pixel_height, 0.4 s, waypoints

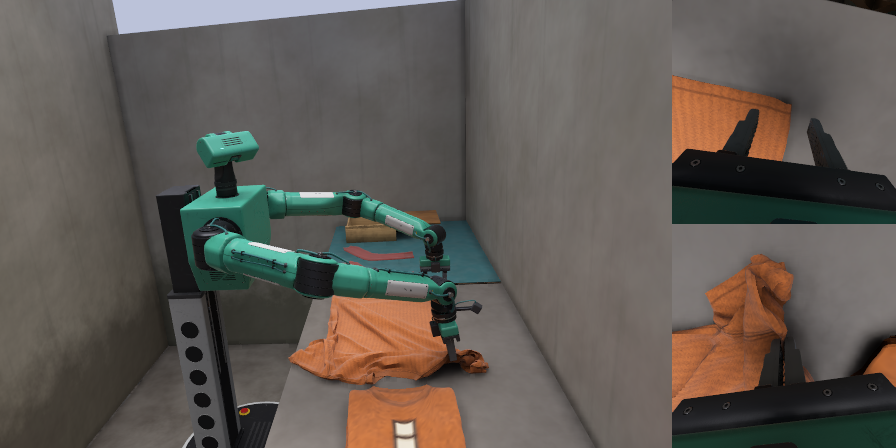R 274 781 1236, 15 99 -1, -2 0 -100, 3. L 322 787 1728, 0 100 1, 99 0 -10, 57. Base. Camera 840, -2 28 96, 100 8 0

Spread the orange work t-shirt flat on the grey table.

R451354058500500500499 L435292030499499499500 B500500500
